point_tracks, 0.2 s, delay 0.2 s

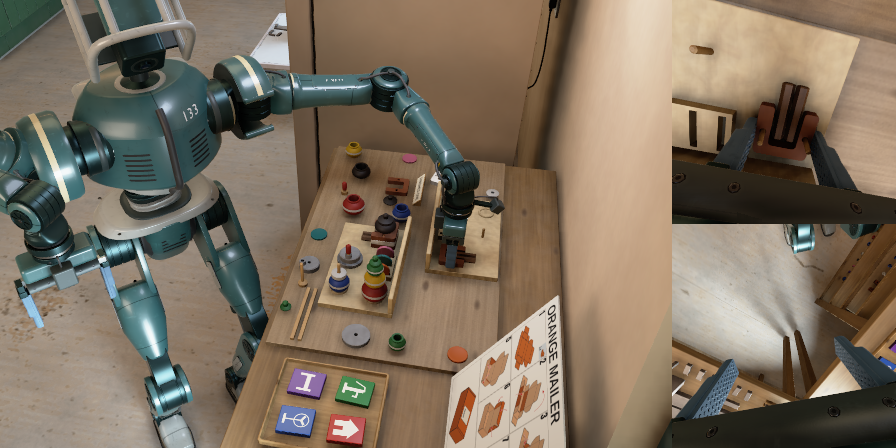R -434 133 1132, 2 76 65, 85 -36 39, 110. L 261 64 1532, 2 76 65, -22 63 -74, 59. Base. Camera 1088, -2 -76 -65
0: (53.1, 249.8, 1.054)
1: (34.0, 319.0, 1.106)
2: (112.1, 287.5, 1.157)
10: (456.0, 210.3, 1.454)
11: (449.3, 263.5, 1.503)
12: (452.7, 240.1, 1.561)
base: (0.000, 0.000, 0.000)

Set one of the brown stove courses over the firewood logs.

0: (53.2, 249.9, 1.054)
1: (34.1, 319.1, 1.106)
2: (112.2, 287.6, 1.157)
10: (455.9, 210.6, 1.455)
11: (448.9, 266.3, 1.497)
12: (453.0, 238.1, 1.567)
